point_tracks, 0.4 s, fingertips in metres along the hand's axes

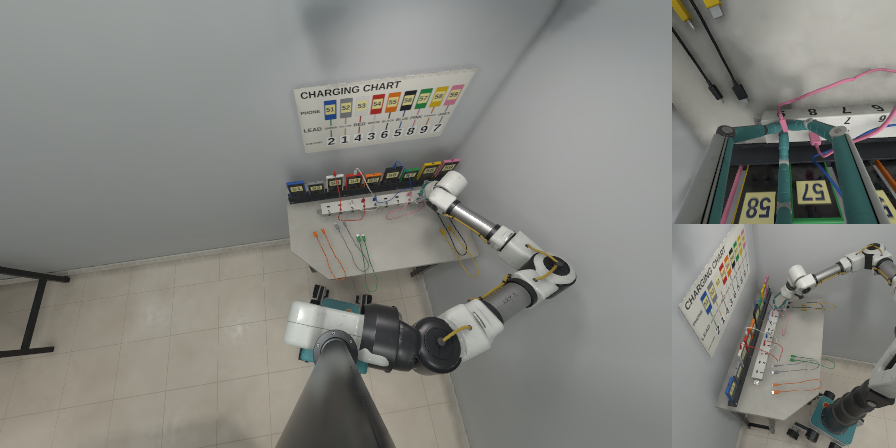R 391 -124 1150, -2 3 100, -90 -43 0, 8, tips 0 -9 199, 11 5 200, -8 4 199. Base. Camera 1080, -1 -36 -93
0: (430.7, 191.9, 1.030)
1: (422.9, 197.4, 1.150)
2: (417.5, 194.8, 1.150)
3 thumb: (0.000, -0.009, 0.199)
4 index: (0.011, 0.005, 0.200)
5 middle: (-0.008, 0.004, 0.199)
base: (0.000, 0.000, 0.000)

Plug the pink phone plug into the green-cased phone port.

0: (427.3, 187.7, 1.041)
1: (419.4, 194.5, 1.160)
2: (415.5, 192.6, 1.161)
3 thumb: (0.000, -0.006, 0.198)
4 index: (0.003, 0.001, 0.197)
5 middle: (-0.006, 0.004, 0.198)
